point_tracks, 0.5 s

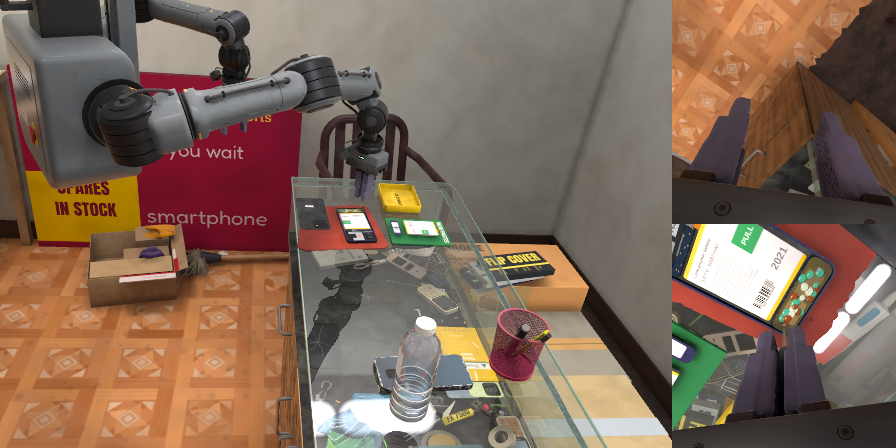R 69 -79 1558, -9 86 50, -77 -38 51, 9. L -295 -275 1746, -9 86 50, 82 -22 53, 50. Base. Camera 1723, 9 -86 -50
0: (367.4, 149.2, 1.498)
1: (366.3, 194.2, 1.551)
2: (357.3, 190.2, 1.565)
10: (233.1, 86.7, 1.686)
11: (243.7, 125.7, 1.765)
12: (221.4, 128.9, 1.728)
base: (0.000, 0.000, 0.000)

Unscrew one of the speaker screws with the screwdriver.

0: (367.4, 149.8, 1.499)
1: (365.2, 192.4, 1.563)
2: (358.5, 193.5, 1.554)
10: (233.0, 86.7, 1.686)
11: (243.5, 125.7, 1.765)
12: (221.3, 128.9, 1.728)
